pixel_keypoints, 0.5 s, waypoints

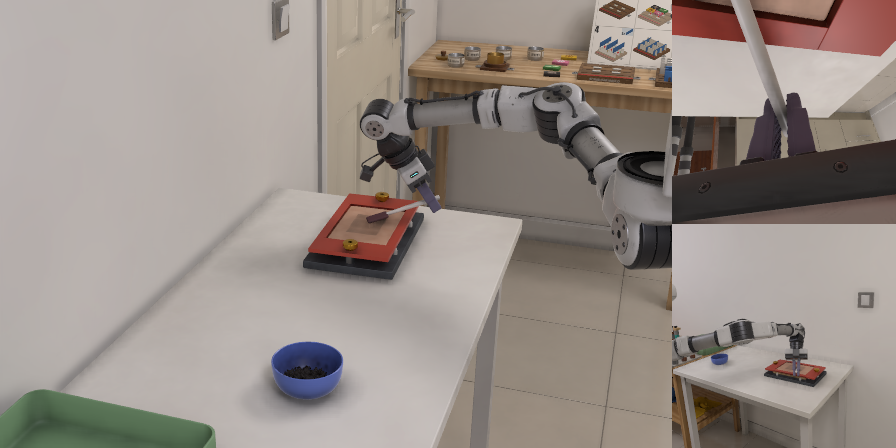R 203 -41 1943, 53 74 41, -14 -40 90, 8. Base. Camera 825, 0 -91 -41

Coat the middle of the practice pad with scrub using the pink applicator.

R566404503597470505595464501 B500500500
